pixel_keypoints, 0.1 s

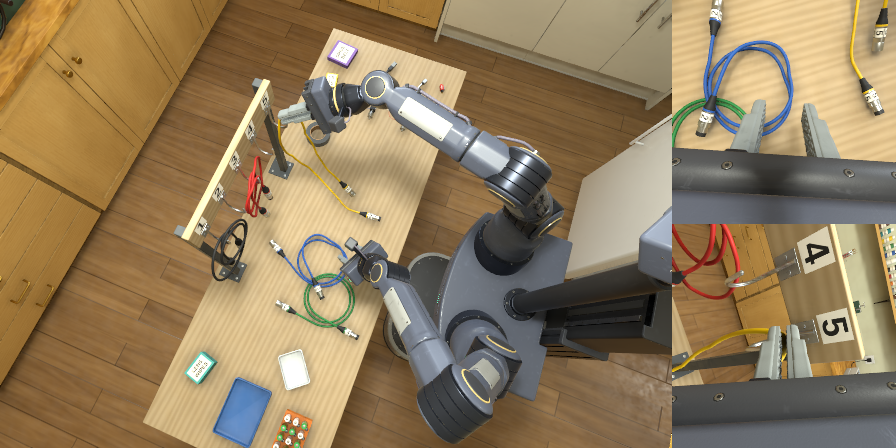R -113 -239 913, -91 13 39, -39 -59 -71, 5. L 33 80 1105, -39 -17 91, 73 -65 19, 34. Base. Camera 1222, -1 -28 -96

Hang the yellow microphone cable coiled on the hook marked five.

R493315505448339502443331507 L531560500
